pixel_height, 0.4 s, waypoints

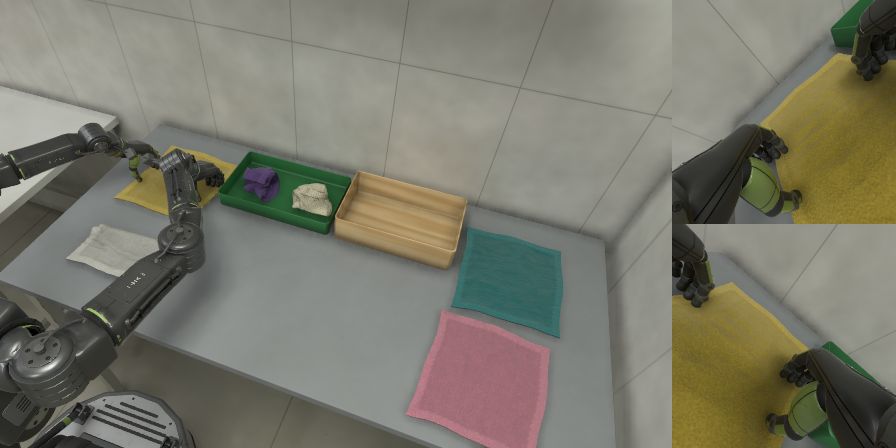R -373 955 990, 0 100 2, 29 -2 96, 54, tips 15 12 124, 21 81 126, 4 81 125, -13 81 122, -28 83 109. L -564 955 1067, 0 100 1, -47 1 -88, 54, tips 14 -12 124, 21 -81 125, 4 -81 125, -13 -81 122, -28 -83 109. Base. Camera 972, 2 74 67, 100 -3 0

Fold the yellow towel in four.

R204190013499501500487t500506500i500492500m500492500r500491500l500492500 L147172013500500500487t501494500i500507500m500507500r500508500l500509500 B500500500
